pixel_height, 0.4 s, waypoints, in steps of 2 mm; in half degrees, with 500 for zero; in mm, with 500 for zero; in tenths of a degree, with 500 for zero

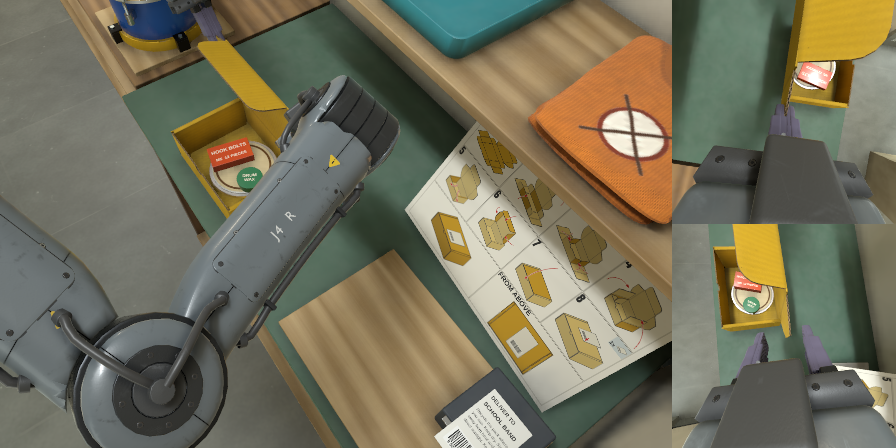R -50 597 495, -19 79 59, 78 -24 58, 50. L -227 650 774, 34 85 -41, -82 5 -57, 2. Base. Camera 1638, 0 87 50, 100 1 0

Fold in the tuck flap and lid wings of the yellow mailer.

R308145503482504514500 L217042493500500500498 B500500500
